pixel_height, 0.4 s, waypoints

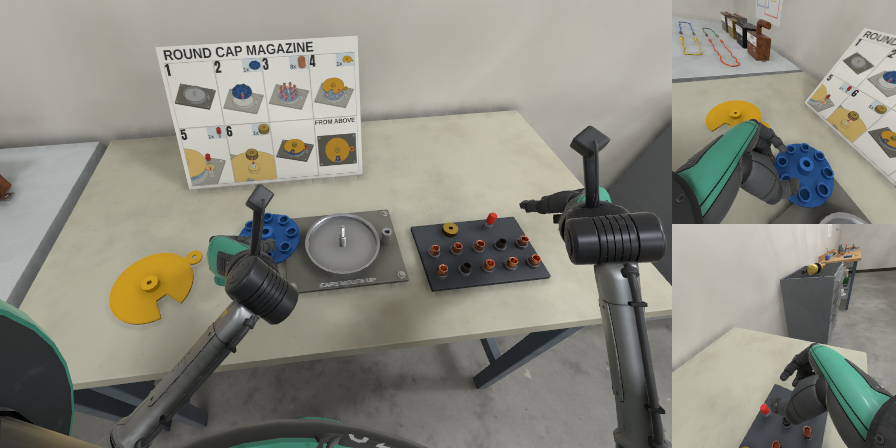R 336 388 361, -20 71 68, 96 0 28, 14, tips 15 26 124, 15 67 125, 6 43 75, -10 40 66, -21 39 60. L -150 452 329, 19 69 70, 98 -9 -18, 26, tips 15 -18 125, 15 -75 126, 7 -44 74, -10 -40 66, -21 -39 60. Base. Head 13 49. Camera 533, -1 77 63, 100 1 0

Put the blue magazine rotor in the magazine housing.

R538201144500500500501t500500500i500500500m500500500r500500501l500501500 L264233030500499501500t500500500i500500500m500500500r500500500l500500500 B500500500
